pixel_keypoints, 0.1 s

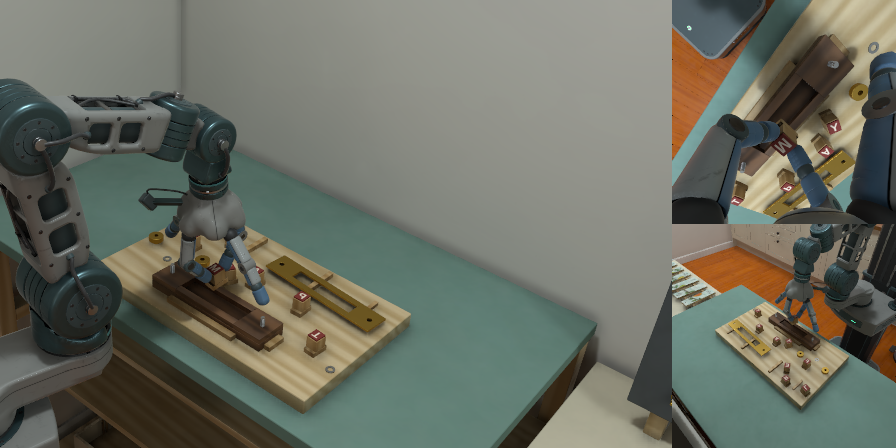R -199 71 1421, -3 78 62, 69 -43 58, 20, tips 0 -20 158, 116 0 145, 0 19 158, -116 0 145. Camera 956, 10 -84 -53

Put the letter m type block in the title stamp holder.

R393494484392584489402573484t500503499i500500500m500495498r500500500
